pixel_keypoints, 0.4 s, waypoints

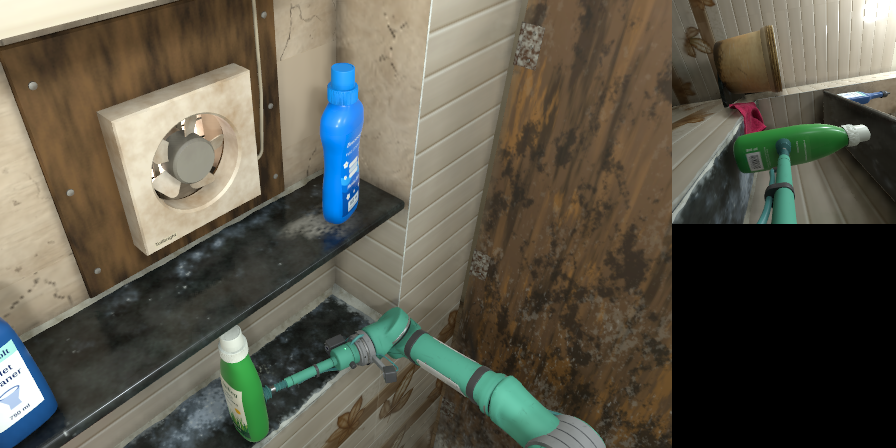R -141 315 1033, -86 30 -41, 2 -78 -62, 0. Camera 1009, 1 -78 -62

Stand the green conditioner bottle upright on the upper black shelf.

R524715406460755412461747410
